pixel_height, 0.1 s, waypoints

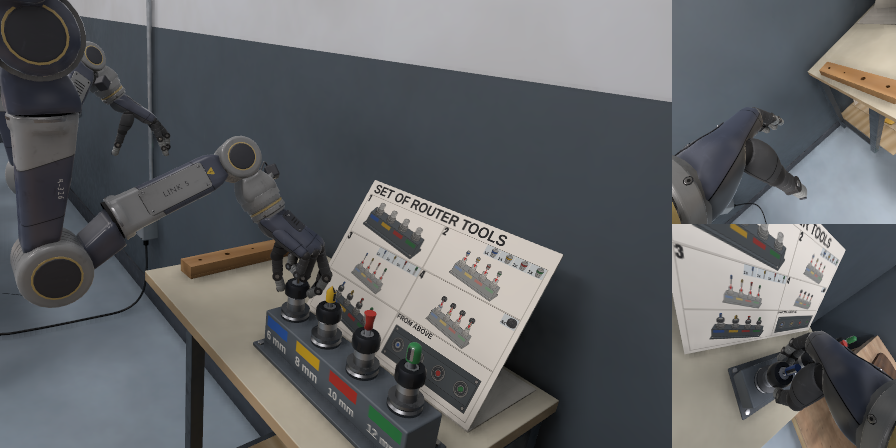R -22 401 784, 0 100 -1, 98 -1 -19, 38, tips 8 20 124, 25 74 126, 6 72 124, -10 43 56, -22 42 51. L -455 310 1253, 0 100 0, -89 0 -45, 96, tips 15 12 123, 21 -106 124, 4 -106 125, -13 -107 122, -28 -104 102. Base. Camera 529, 4 34 94, 99 -11 0

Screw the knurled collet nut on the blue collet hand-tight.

R297285128500500500516t505491500i499508499m500511500r500497503l501497503 L140150219500500500500 B500500500
